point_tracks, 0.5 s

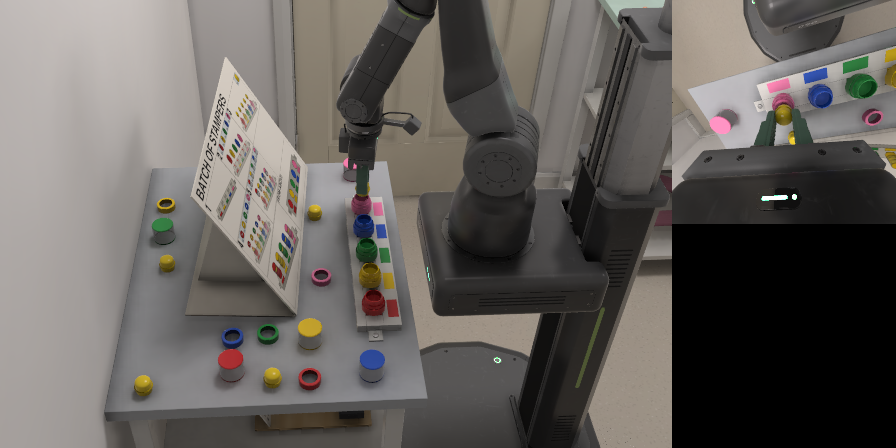R 51 -78 1502, 0 75 66, -12 65 -75, 22. Base. Camera 1013, 0 -75 -66
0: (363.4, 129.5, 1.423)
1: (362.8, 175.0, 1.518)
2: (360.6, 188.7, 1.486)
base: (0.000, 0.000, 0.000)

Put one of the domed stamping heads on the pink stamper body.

0: (362.6, 135.0, 1.433)
1: (362.0, 180.7, 1.526)
2: (360.1, 192.8, 1.498)
